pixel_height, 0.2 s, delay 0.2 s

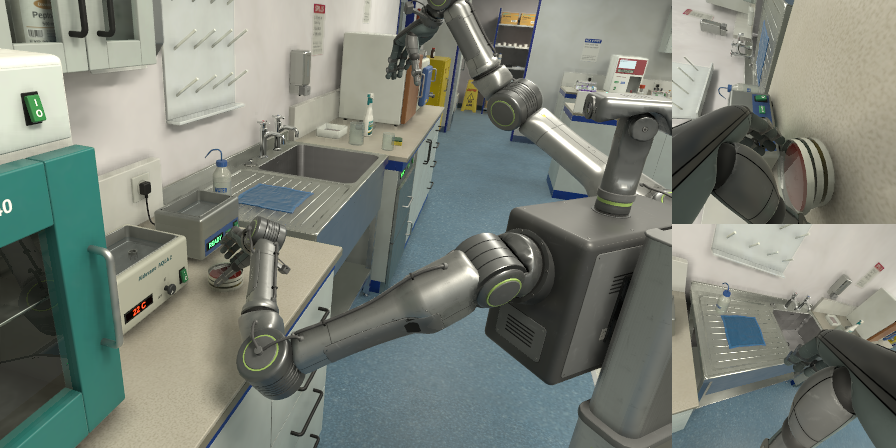R 200 142 1434, 0 100 0, -44 0 90, 114, tips 18 -13 147, 25 124 148, 5 125 149, -15 125 145, -33 123 122. L -251 642 1170, -66 74 9, -8 5 -100, 105, tips 18 6 148, 24 -117 149, 5 -117 149, -15 -118 145, -33 -117 125. Camera 694, 3 39 92, 100 -7 0

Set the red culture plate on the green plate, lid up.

R402076552500500500500 L226260075500500500501t500500500i500500500m500500500r500500500l500500500
